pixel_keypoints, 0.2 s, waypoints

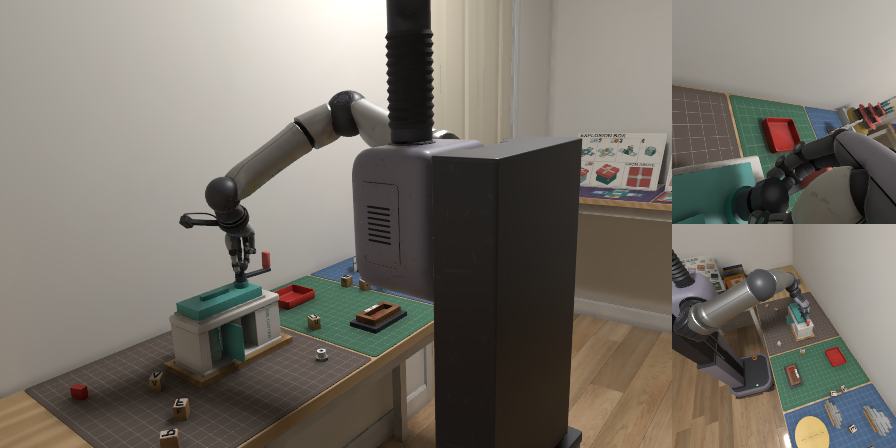R -210 91 1202, 5 97 23, 13 -24 96, 24, tips 13 18 104, 20 55 105, 6 55 105, -8 34 52. Base. Camera 552, -5 -97 -23

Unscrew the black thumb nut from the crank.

R399481500406563507402558493t501514497i499493498m499494497r500500498 B500500500
